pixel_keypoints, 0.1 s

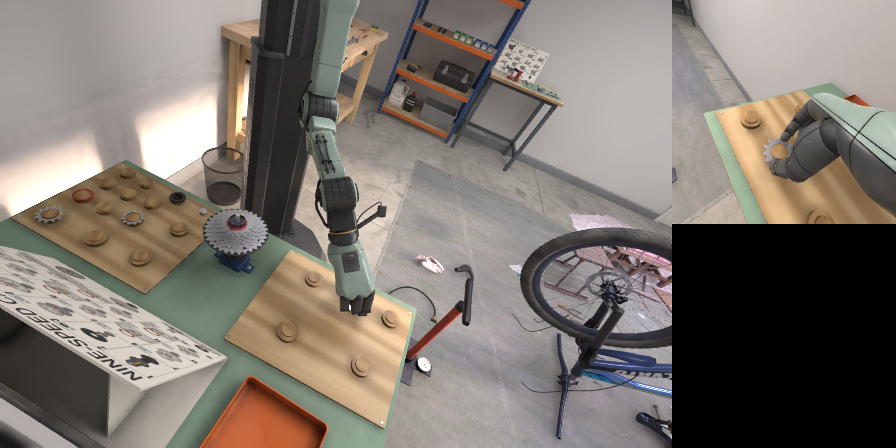R 51 180 733, 1 67 74, 20 73 -66, 21, tips 20 28 149, 20 83 150, 8 52 90, -13 49 80. Base. Camera 637, 26 -68 -68

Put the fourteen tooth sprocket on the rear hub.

R523570501518602497523621504t500502500i501497500m500500501r500500500 B500500500
